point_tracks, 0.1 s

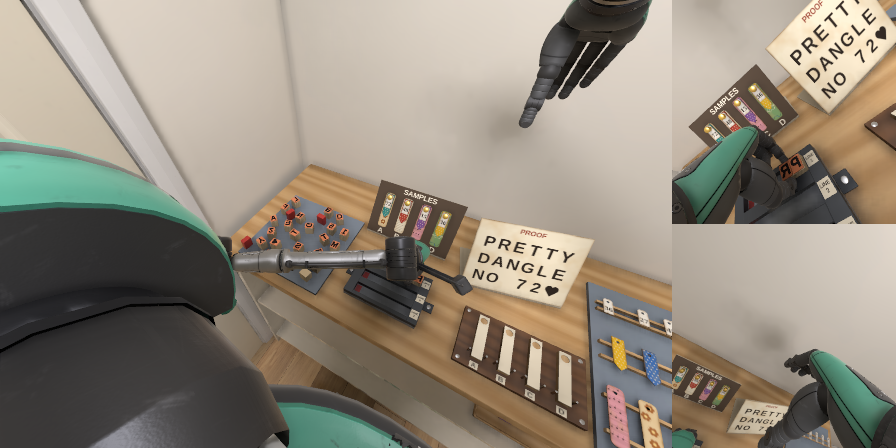R 285 -173 369, 3 67 74, 60 -60 52, 96, tips 15 -12 123, 21 106 124, 4 106 125, -13 107 122, -28 104 102. L 181 123 627, 4 66 75, -52 65 -55, 11, tips 15 -29 124, 15 -66 125, 6 -45 63, -10 -42 56, -22 -41 51. Base. Head 37 46. Camera 1390, -3 -67 -74
0: (596.5, -11.8, 0.280)
1: (526.9, 117.2, 0.339)
2: (543.1, 87.9, 0.400)
3: (0.015, -0.012, 0.123)
4: (0.021, 0.106, 0.124)
5: (0.004, 0.106, 0.125)
6: (-0.013, 0.107, 0.122)
7: (-0.028, 0.104, 0.102)
10: (420.6, 244.2, 0.537)
11: (407.8, 278.9, 0.619)
12: (412.4, 269.2, 0.636)
13: (0.015, -0.029, 0.124)
14: (0.015, -0.066, 0.125)
15: (0.006, -0.045, 0.063)
16: (-0.010, -0.042, 0.056)
17: (-0.022, -0.041, 0.051)
base: (0.000, 0.000, 0.000)
head: (0.649, 0.801)

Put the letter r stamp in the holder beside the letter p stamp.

0: (596.3, -11.7, 0.281)
1: (526.8, 117.1, 0.339)
2: (543.0, 87.9, 0.400)
10: (420.6, 244.2, 0.538)
11: (407.5, 279.3, 0.619)
12: (412.5, 268.9, 0.637)
13: (0.015, -0.028, 0.124)
14: (0.015, -0.068, 0.125)
15: (0.006, -0.045, 0.062)
16: (-0.010, -0.041, 0.056)
17: (-0.021, -0.041, 0.051)
